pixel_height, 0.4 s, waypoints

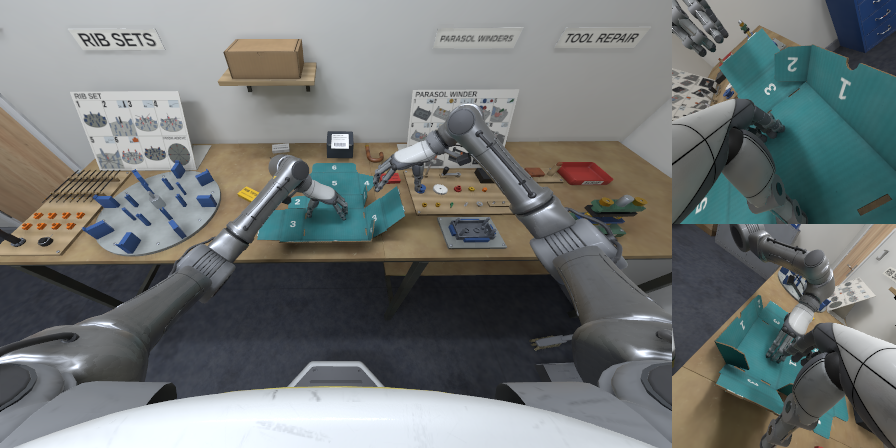R 188 466 507, -4 100 0, -100 -4 8, 104, tips 9 -10 133, 25 113 135, 6 113 135, -11 113 132. L -34 612 520, 4 100 2, -100 4 -1, 104, tips 9 11 132, 25 -112 135, 7 -113 136, -11 -113 131. Base. Head 0 52. Camera 623, 0 78 62, 100 0 0

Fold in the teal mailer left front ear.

R382189155500494499500t500500500i500500500m500500500r500500500 L321204074498500502500t500499501m500501500 B500500500
